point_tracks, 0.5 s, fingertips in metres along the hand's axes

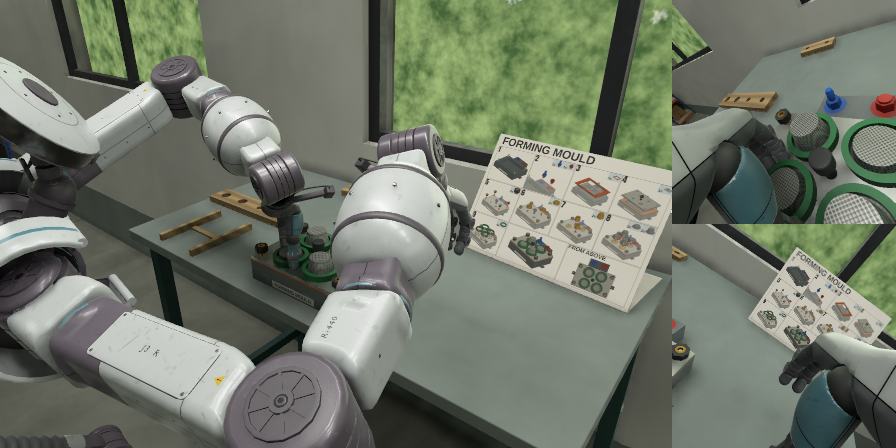R 187 54 956, 3 90 44, 71 -33 62, 83, tips 21 6 153, 34 109 155, 9 110 154. L -101 63 1173, 3 90 43, 16 42 -89, 73, tips 22 -11 153, 34 -104 154, 9 -105 154. Base. Camera 1511, -3 -90 -44
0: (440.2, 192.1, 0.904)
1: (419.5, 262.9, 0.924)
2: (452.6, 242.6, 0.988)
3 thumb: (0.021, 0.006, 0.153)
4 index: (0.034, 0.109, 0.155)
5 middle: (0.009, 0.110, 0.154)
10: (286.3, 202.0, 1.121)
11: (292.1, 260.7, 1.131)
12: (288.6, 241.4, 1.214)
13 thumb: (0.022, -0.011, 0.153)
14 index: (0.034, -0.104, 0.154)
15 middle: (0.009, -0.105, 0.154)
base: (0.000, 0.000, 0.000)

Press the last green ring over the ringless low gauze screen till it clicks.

0: (440.5, 192.2, 0.904)
1: (419.9, 262.9, 0.925)
2: (452.7, 242.8, 0.988)
10: (286.9, 206.1, 1.119)
11: (292.1, 262.7, 1.142)
12: (288.9, 245.1, 1.209)
13 thumb: (0.024, -0.052, 0.146)
14 index: (0.032, -0.085, 0.153)
15 middle: (0.009, -0.085, 0.151)
